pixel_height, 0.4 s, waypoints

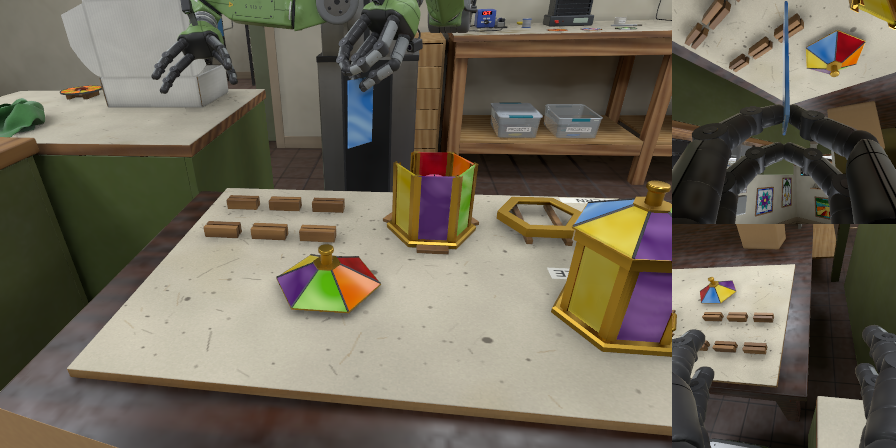R -294 155 941, 4 50 -86, -100 9 1, 126, tips 18 -74 147, 18 74 147, -18 74 147, -18 -74 147. L 27 128 724, -54 70 -47, 66 0 -75, 0, tips 18 7 145, 18 -6 144, -18 -4 143, -18 5 143. Base. Camera 395, -2 48 88, 100 4 0

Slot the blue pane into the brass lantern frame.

R195076241 L406082259500479499500t500480488i500527482m500527483r500473483 B500500500
